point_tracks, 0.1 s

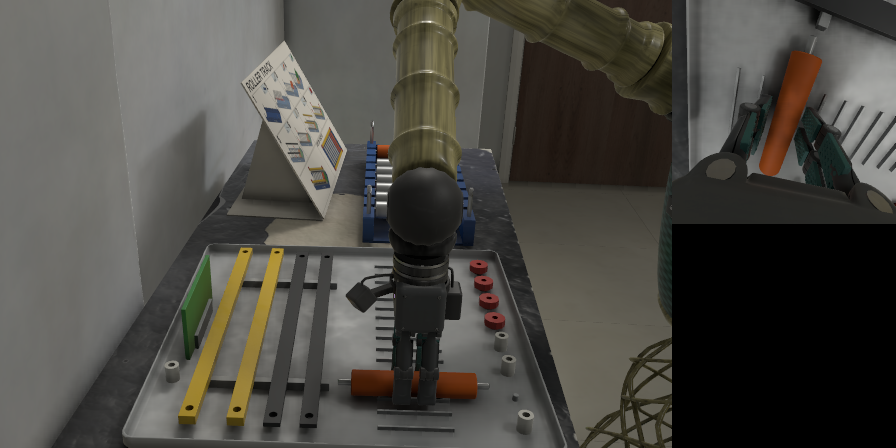R 96 190 903, -1 91 42, 4 -42 91, 42. Base. Camera 1335, 1 -91 -41
0: (417.9, 292.1, 0.852)
1: (413.8, 392.0, 0.875)
2: (411.0, 361.3, 0.931)
base: (0.000, 0.000, 0.000)

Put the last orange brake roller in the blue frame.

0: (418.0, 292.0, 0.853)
1: (413.1, 381.7, 0.893)
2: (412.0, 370.7, 0.913)
